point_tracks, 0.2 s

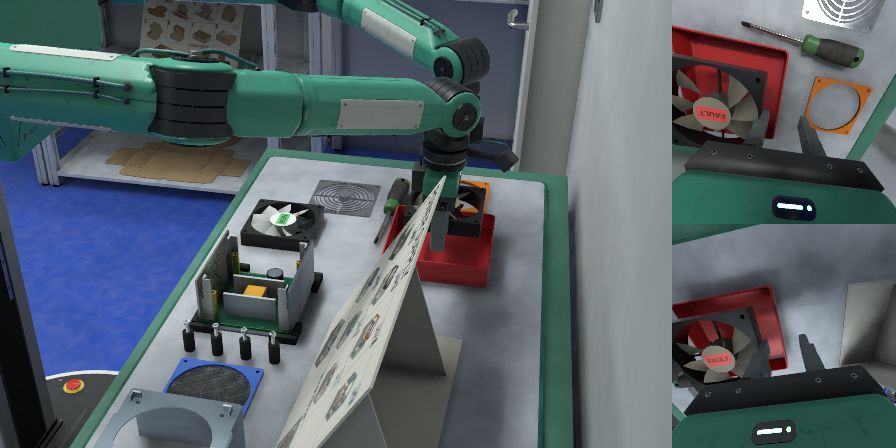R 158 15 1309, 0 86 51, -22 50 -84, 44. L 198 -77 1462, 0 85 52, 21 -51 83, 43. Base. Camera 795, 0 -86 -52
0: (443.3, 162.6, 1.249)
1: (440.7, 222.8, 1.336)
2: (436.0, 243.8, 1.283)
10: (456.1, 113.5, 1.400)
11: (453.1, 169.6, 1.489)
12: (449.4, 187.0, 1.436)
base: (0.000, 0.000, 0.000)

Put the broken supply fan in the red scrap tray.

0: (441.5, 174.3, 1.262)
1: (439.7, 232.3, 1.351)
2: (435.0, 254.5, 1.297)
10: (454.3, 126.0, 1.408)
11: (451.6, 181.4, 1.496)
12: (447.7, 199.1, 1.443)
